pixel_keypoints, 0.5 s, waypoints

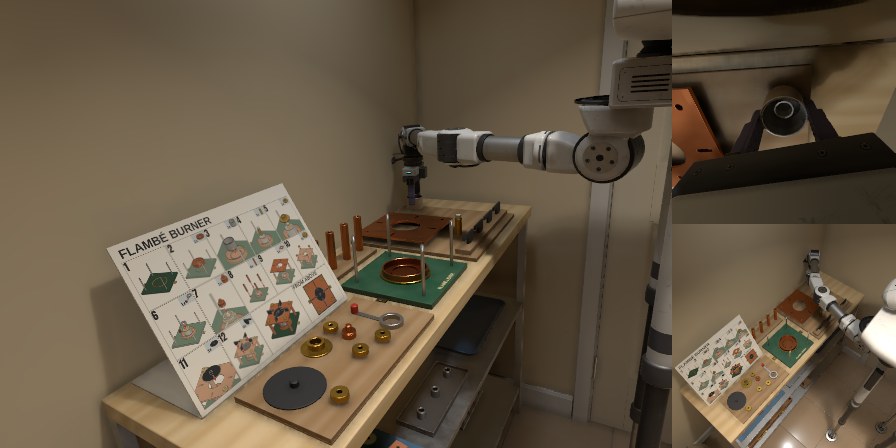R 276 -88 1576, 10 95 31, 41 -32 85, 56. Base. Camera 482, -10 -95 -31

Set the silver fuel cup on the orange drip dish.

R573385438572443441578436438 B500500500
